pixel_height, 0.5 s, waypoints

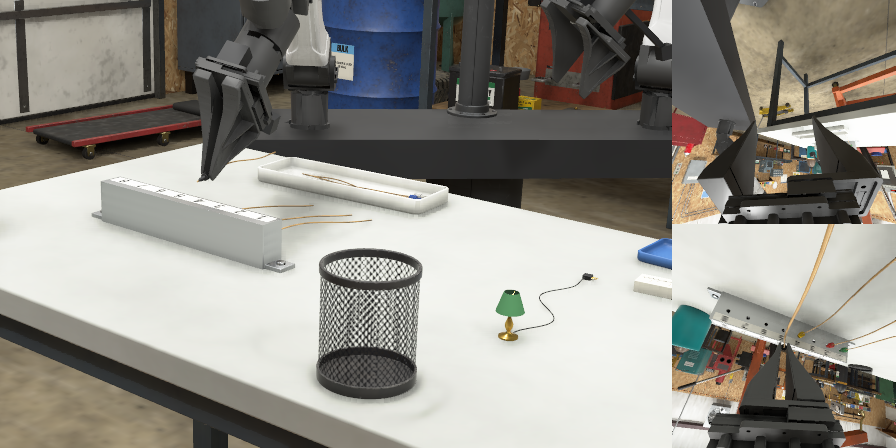R -132 320 1233, -39 68 -61, 90 17 -39, 8. L 359 279 1645, -61 78 -11, 33 13 -93, 75. Camera 389, 1 30 96, 100 -3 0

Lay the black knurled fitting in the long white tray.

R214146089508441489495 L572082109
